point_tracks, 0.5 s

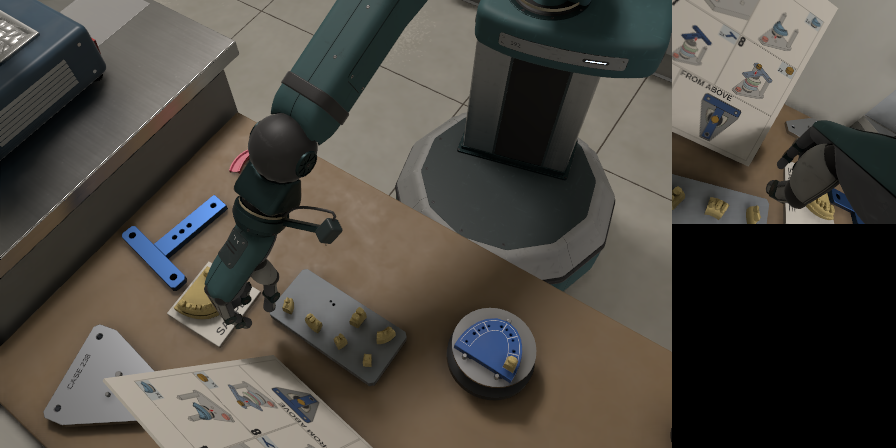R -103 114 808, 19 62 76, -81 53 -23, 10, tips 15 29 124, 16 65 126, 6 44 74. Camera 797, -9 -52 -85
0: (225.5, 257.4, 0.717)
1: (265.2, 304.7, 0.811)
2: (245.6, 317.9, 0.804)
3: (0.015, 0.029, 0.124)
4: (0.016, 0.065, 0.126)
5: (0.006, 0.044, 0.074)

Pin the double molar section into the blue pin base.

0: (229.8, 267.1, 0.737)
1: (265.2, 314.1, 0.831)
2: (251.6, 323.3, 0.825)
3: (0.015, 0.035, 0.124)
4: (0.016, 0.057, 0.126)
5: (0.006, 0.043, 0.074)
